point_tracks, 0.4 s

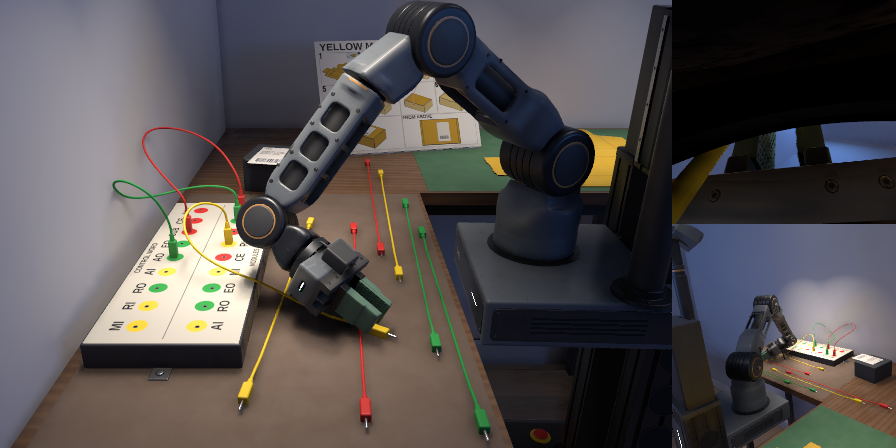R 48 115 771, 75 61 -26, 55 -34 76, 19. Base. Camera 442, 0 -92 -40
0: (303.6, 254.2, 0.802)
1: (364.2, 319.0, 0.756)
2: (379.2, 305.3, 0.786)
base: (0.000, 0.000, 0.000)

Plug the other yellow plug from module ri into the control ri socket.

0: (303.3, 257.2, 0.803)
1: (367.9, 318.5, 0.765)
2: (375.5, 311.3, 0.780)
